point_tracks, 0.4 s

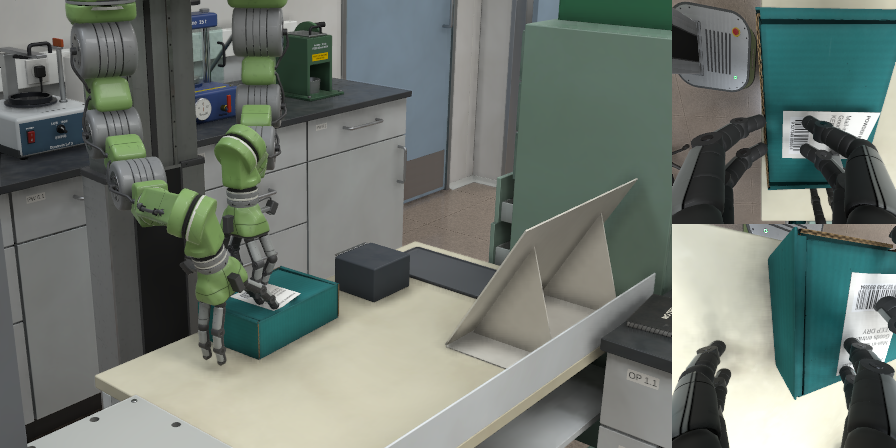R -172 186 1694, 26 79 55, 58 -59 56, 126, tips 18 -74 147, 18 75 146, -18 75 146, -18 -74 147. L -171 103 1814, 2 95 31, 77 18 -61, 40, tips 19 27 146, 18 -28 146, -18 -27 147, -18 28 147. Base. Camera 1607, 0 -94 -33
0: (217.5, 275.9, 1.628)
1: (212.8, 353.7, 1.653)
2: (264.8, 300.9, 1.735)
3: (0.018, -0.074, 0.147)
4: (0.018, 0.075, 0.146)
5: (-0.018, 0.075, 0.146)
6: (-0.018, -0.074, 0.147)
10: (242.8, 217.1, 1.778)
11: (257.0, 279.9, 1.796)
12: (234.9, 273.3, 1.833)
13: (0.019, 0.027, 0.146)
14: (0.018, -0.028, 0.146)
15: (-0.018, -0.027, 0.147)
16: (-0.018, 0.028, 0.147)
base: (0.000, 0.000, 0.000)

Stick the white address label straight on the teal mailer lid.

0: (217.6, 280.5, 1.630)
1: (211.4, 357.0, 1.654)
2: (261.8, 309.8, 1.734)
3: (0.018, -0.073, 0.147)
4: (0.018, 0.044, 0.153)
5: (-0.018, 0.047, 0.153)
10: (255.1, 225.7, 1.765)
11: (269.6, 288.8, 1.784)
12: (246.6, 282.1, 1.820)
13: (0.019, 0.027, 0.147)
14: (0.018, -0.029, 0.146)
15: (-0.018, -0.028, 0.147)
